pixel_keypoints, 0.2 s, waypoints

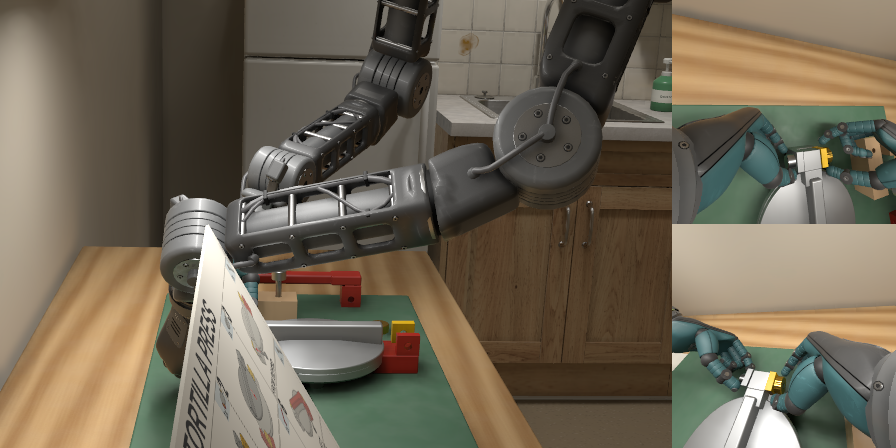R -136 122 1270, 21 87 -45, -98 22 -2, 19, tips 15 23 124, 15 71 125, 6 43 74, -10 40 66. L -131 148 1196, 45 33 83, 71 -69 -12, 15, tips 15 -25 125, 16 -68 125, 7 -43 74, -10 -40 66. Base. Camera 496, 4 -97 -25

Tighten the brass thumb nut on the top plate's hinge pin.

R395518502408647502374646500t500500500i500500500m500500500r500500500 L315673504395671499382704501t500500500i500500500m500500500r500500500 B500500500
